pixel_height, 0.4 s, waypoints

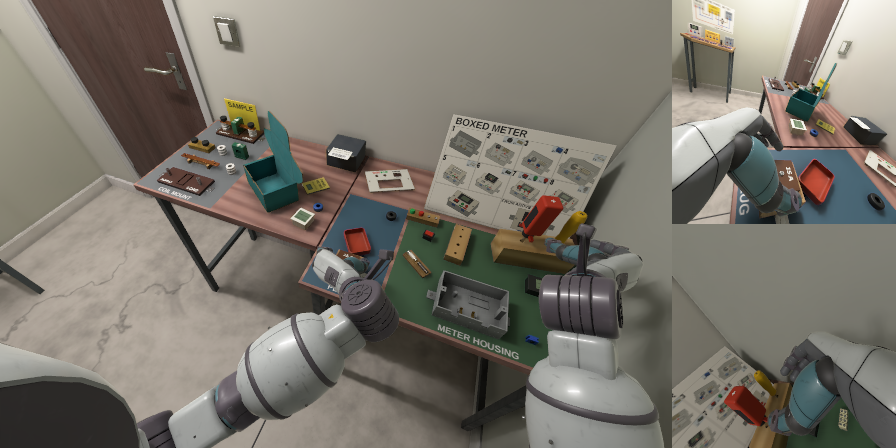R 489 496 375, 13 53 84, 99 1 -17, 62, tips 21 16 153, 30 99 155, 6 99 154. L 24 642 452, 29 66 69, 93 -2 -37, 49, tips 22 -10 153, 22 -106 154, 9 -54 93. Camera 726, 0 75 66, 100 0 0

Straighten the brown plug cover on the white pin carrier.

R574246230500500500499t500500500i500500500m500500500 L344261062500500500491t500496500i500505500m500500498
